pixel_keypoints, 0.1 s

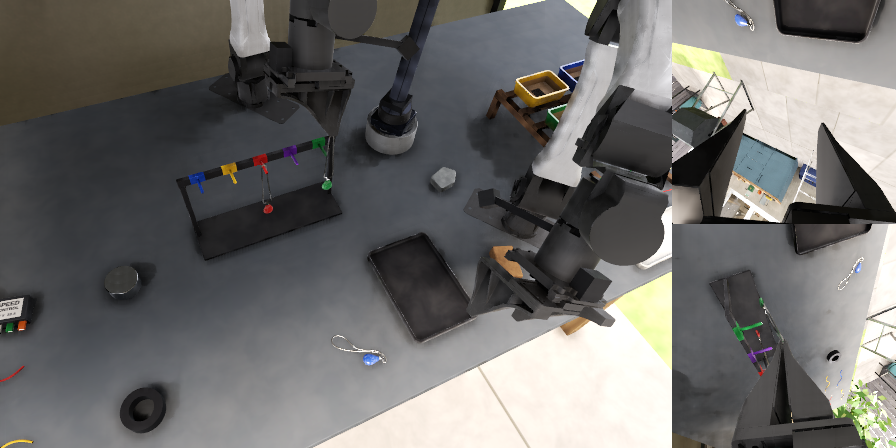R -3 -136 640, -11 82 56, 41 56 -72, 2. L 205 109 577, -34 86 37, 89 17 42, 75. Camera 658, 5 -57 -82

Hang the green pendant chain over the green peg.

R507223500495352497499359502 L707505500
